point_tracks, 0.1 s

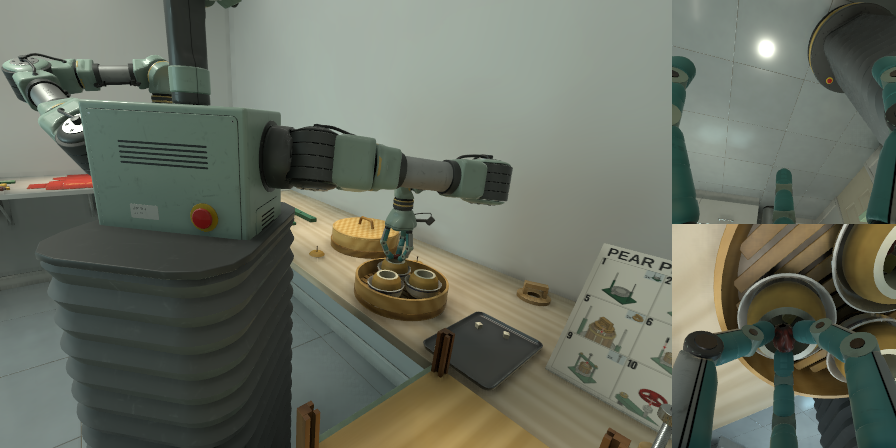R 190 96 1007, -6 95 31, -47 24 -85, 18, tips 0 -17 146, 15 8 147, -15 8 147. L -503 -195 978, -5 95 30, 99 9 -12, 142, tips 0 82 147, 71 -41 147, -71 -41 147. Base. Camera 490, 5 -95 -30
0: (400.6, 216.9, 0.970)
1: (397.9, 251.8, 1.023)
2: (394.0, 255.8, 0.991)
3: (0.000, -0.017, 0.146)
4: (0.015, 0.008, 0.147)
5: (-0.015, 0.008, 0.147)
10: (164.0, 116.7, 0.941)
11: (193.4, 160.4, 0.968)
12: (143.6, 156.6, 0.987)
13: (0.000, 0.082, 0.147)
14: (0.071, -0.041, 0.147)
15: (-0.071, -0.041, 0.147)
base: (0.000, 0.000, 0.000)

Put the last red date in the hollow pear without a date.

0: (400.5, 216.8, 0.970)
1: (397.1, 252.5, 1.017)
2: (394.7, 254.9, 0.997)
3: (0.000, -0.016, 0.146)
4: (0.013, 0.007, 0.146)
5: (-0.013, 0.007, 0.146)
10: (164.0, 116.8, 0.942)
11: (193.4, 160.4, 0.968)
12: (143.7, 156.7, 0.988)
